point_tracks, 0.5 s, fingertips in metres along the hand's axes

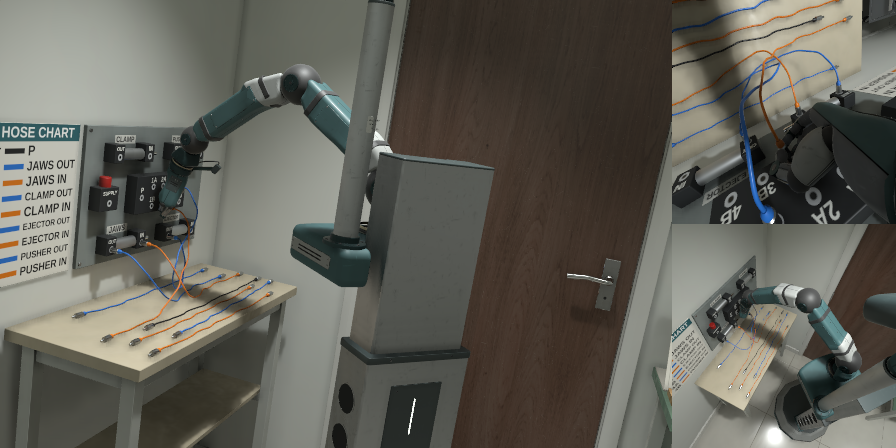R -478 -44 1921, -36 41 83, -34 77 -53, 0, tips 18 34 106, 18 57 108, 6 37 72. Base. Camera 602, 15 -97 -18
0: (173.6, 188.2, 1.821)
1: (168.3, 204.9, 1.926)
2: (165.0, 210.3, 1.916)
3 thumb: (0.018, 0.034, 0.106)
4 index: (0.018, 0.057, 0.108)
5 middle: (0.006, 0.037, 0.072)
base: (0.000, 0.000, 0.000)

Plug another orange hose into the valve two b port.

0: (174.3, 188.2, 1.817)
1: (169.0, 204.9, 1.922)
2: (165.6, 210.2, 1.912)
3 thumb: (0.019, 0.048, 0.098)
4 index: (0.021, 0.043, 0.099)
